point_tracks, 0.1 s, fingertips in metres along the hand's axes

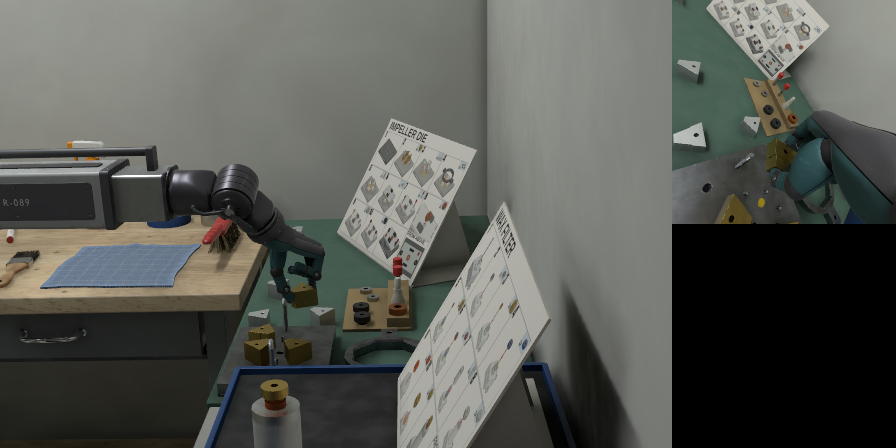R -63 116 1644, 6 96 28, 83 -20 52, 9, tips 15 30 122, 16 75 123, 7 33 70, -8 29 64, -17 31 56. Base. Camera 1573, -4 -96 -28
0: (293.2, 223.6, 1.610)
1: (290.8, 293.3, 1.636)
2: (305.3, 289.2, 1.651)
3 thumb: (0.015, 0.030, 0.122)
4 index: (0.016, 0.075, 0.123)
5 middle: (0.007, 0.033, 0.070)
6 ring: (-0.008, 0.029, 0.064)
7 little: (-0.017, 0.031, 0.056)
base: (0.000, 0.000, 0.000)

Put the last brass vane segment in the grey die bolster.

0: (292.1, 243.6, 1.589)
1: (291.8, 313.5, 1.616)
2: (301.4, 310.3, 1.628)
3 thumb: (0.018, 0.052, 0.114)
4 index: (0.018, 0.052, 0.119)
5 middle: (0.007, 0.032, 0.071)
7 little: (-0.016, 0.031, 0.057)
